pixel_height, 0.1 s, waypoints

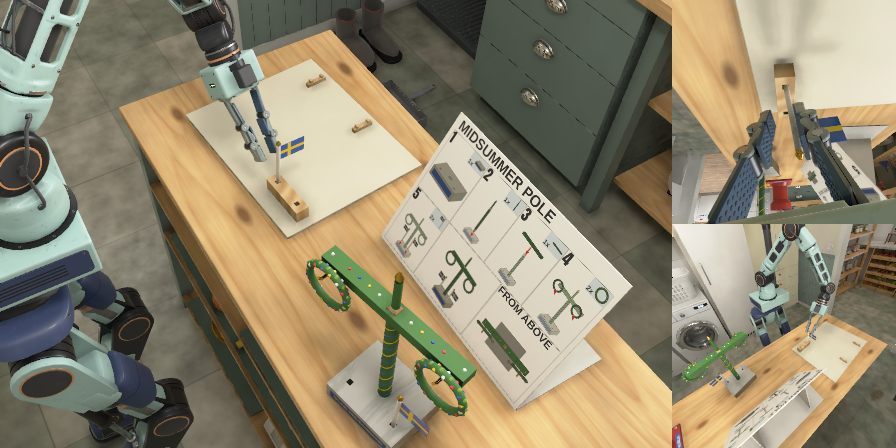R -132 1050 1011, 37 83 -43, 69 7 72, 26. Base. Camera 1168, 1 79 62, 100 -1 0

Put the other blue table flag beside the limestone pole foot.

R266149111500501498500 B500500499
